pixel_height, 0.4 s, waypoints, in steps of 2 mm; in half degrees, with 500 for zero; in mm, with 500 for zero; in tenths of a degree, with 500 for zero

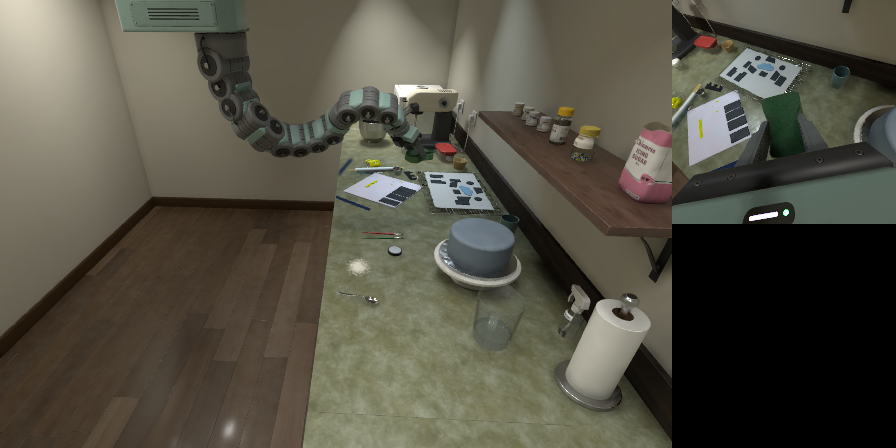R 302 472 1342, 54 73 42, 62 0 -79, 43. Base. Camera 1727, 0 50 87, 100 0 0

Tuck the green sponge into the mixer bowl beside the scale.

R416152627500500500498 B486625503
